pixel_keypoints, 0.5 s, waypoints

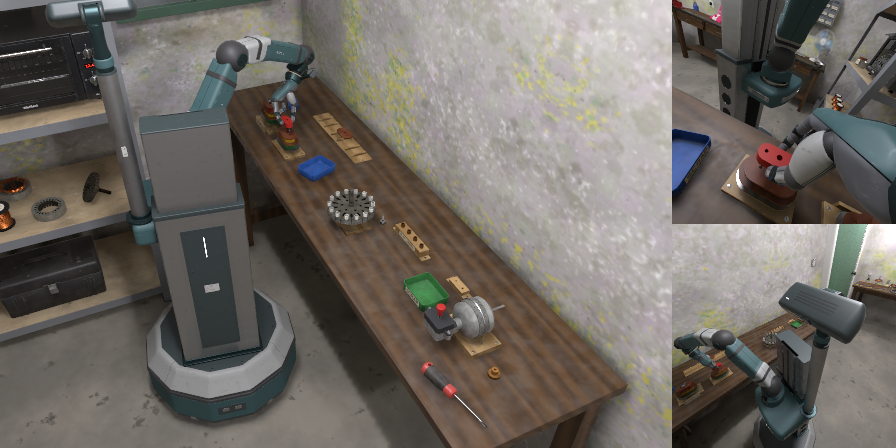R -177 -370 2238, 16 93 32, -90 27 -33, 14, tips 16 26 124, 16 65 125, 7 45 64. Base. Camera 2035, 0 -78 -63

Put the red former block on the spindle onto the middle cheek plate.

R443299504452348503447350505t500506499i501494499m500500500 B500500500
